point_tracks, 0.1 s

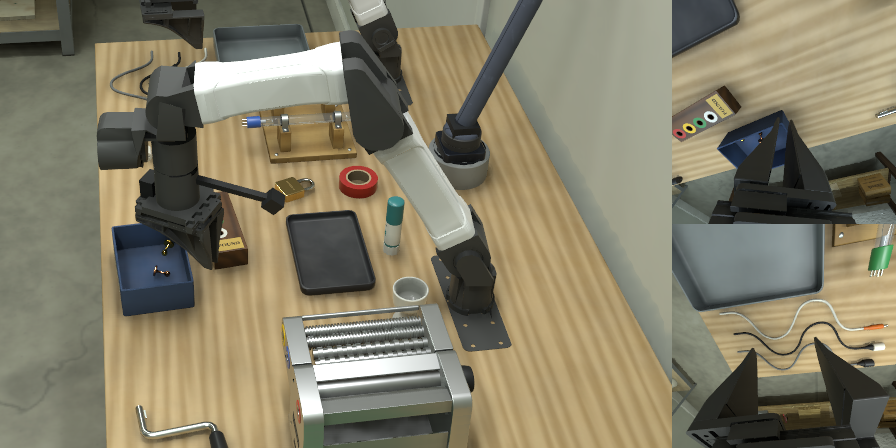R -242 -333 1929, -8 75 65, 22 65 -73, 75. L -169 47 1509, -3 77 63, -38 57 -72, 13. Camera 1110, 5 -77 -64
0: (194.4, -33.1, 1.851)
1: (191.3, 15.6, 1.964)
2: (198.4, 44.5, 1.895)
10: (206.1, 186.8, 1.434)
11: (203.8, 265.0, 1.497)
12: (215.2, 250.4, 1.521)

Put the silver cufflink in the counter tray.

10: (193.6, 184.0, 1.446)
11: (189.1, 262.8, 1.507)
12: (206.2, 251.4, 1.528)
